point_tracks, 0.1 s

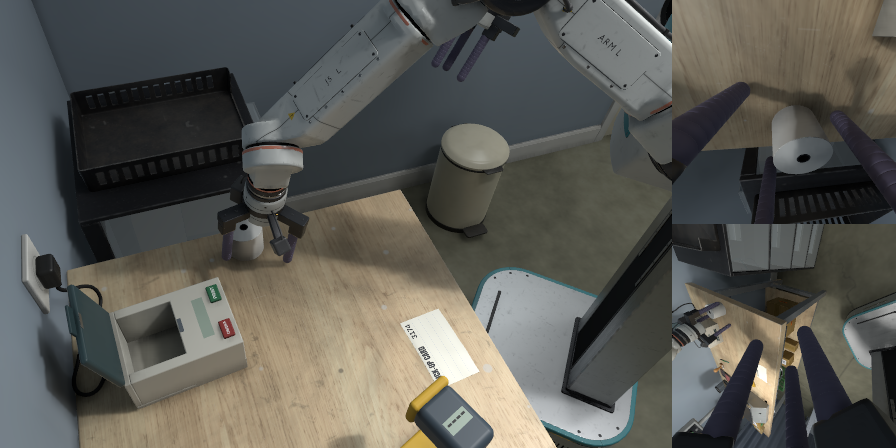R 221 -306 1082, -46 79 40, 11 -40 91, 49. L -141 32 994, -20 57 79, -81 36 -47, 107. Camera 1694, 5 -65 -76
0: (482.4, 8.5, 1.034)
1: (449.0, 69.2, 1.051)
2: (446.5, 64.2, 1.114)
10: (263.1, 200.1, 0.899)
11: (224.8, 254.4, 0.964)
12: (286.4, 227.7, 1.024)

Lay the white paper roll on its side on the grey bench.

0: (482.3, 8.6, 1.034)
1: (449.0, 69.2, 1.051)
2: (446.4, 64.2, 1.114)
10: (263.1, 199.4, 0.899)
11: (234.7, 249.4, 0.973)
12: (277.3, 231.0, 1.015)
